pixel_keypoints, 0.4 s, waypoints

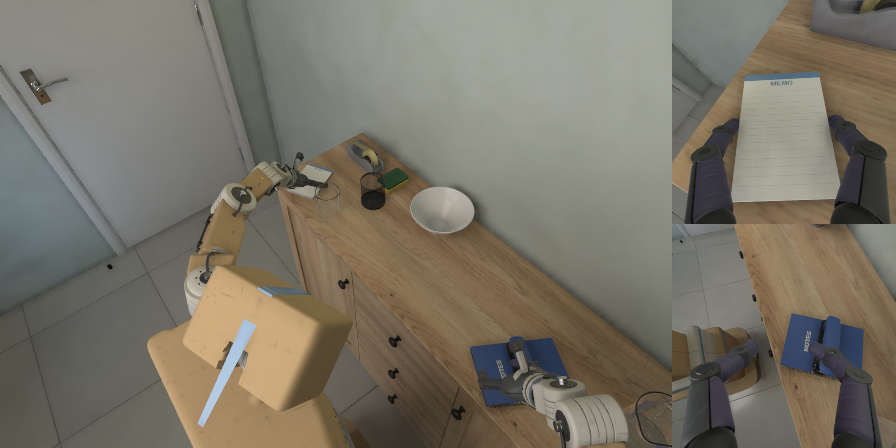R 342 304 960, -10 7 99, 96 -25 11, 58, tips 0 -37 146, 0 37 146. L -92 -154 1618, 40 -3 92, 87 33 -37, 105, tips 0 61 147, 0 -61 149. Camera 1131, -8 -65 -76

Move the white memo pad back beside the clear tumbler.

R691738500643723500679706501t500499500i500501500 L457431501489443499456426503t500506499i500494498
